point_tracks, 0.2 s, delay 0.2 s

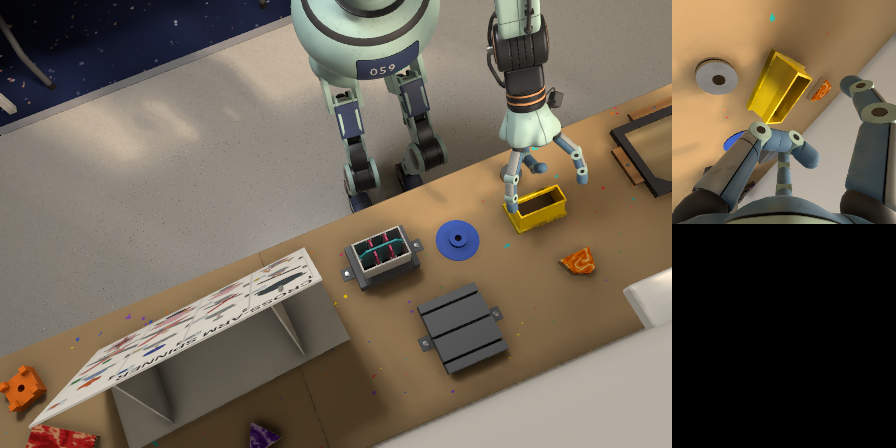R 352 -74 944, 29 79 54, 24 48 -84, 102, tips 0 27 98, 65 37 147, -65 37 147. Base. Camera 955, -10 -36 -93
0: (527.5, 120.0, 0.880)
1: (516.1, 167.2, 0.995)
2: (554.2, 196.0, 0.893)
3: (0.000, 0.027, 0.098)
4: (0.065, 0.037, 0.147)
5: (-0.065, 0.037, 0.147)
base: (0.000, 0.000, 0.000)

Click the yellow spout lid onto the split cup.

0: (522.5, 133.7, 0.919)
1: (512.1, 177.5, 1.035)
2: (548.3, 206.3, 0.932)
5: (-0.065, 0.038, 0.147)
